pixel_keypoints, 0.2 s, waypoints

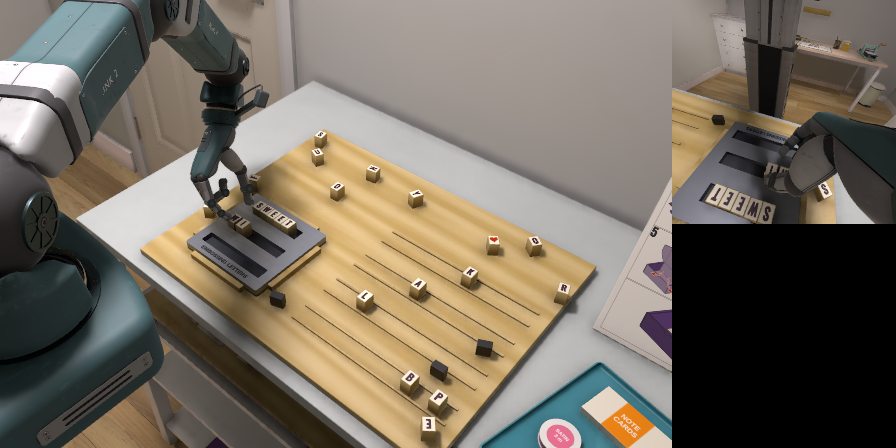R -170 -31 1140, 43 82 38, -73 57 -39, 18, tips 15 24 125, 16 70 125, 6 44 74. Base. Camera 1627, -1 -74 -68

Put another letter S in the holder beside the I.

R355380504408455498386478505t500499500i500500500m500500499
